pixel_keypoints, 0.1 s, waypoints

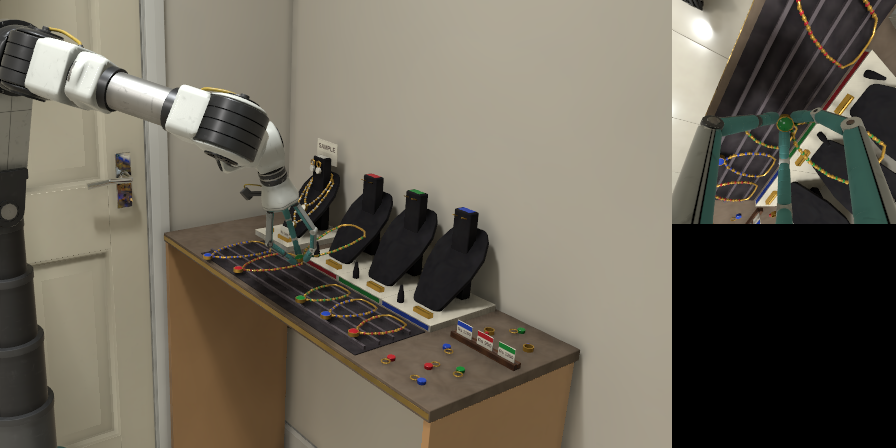R -84 75 1752, 23 83 50, 76 -48 44, 17, tips 0 -13 198, 13 9 199, -13 8 199. Base. Camera 722, 4 -95 -32

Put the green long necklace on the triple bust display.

R462480493479543500487534496t500517494i476485489m524486490 B500500500
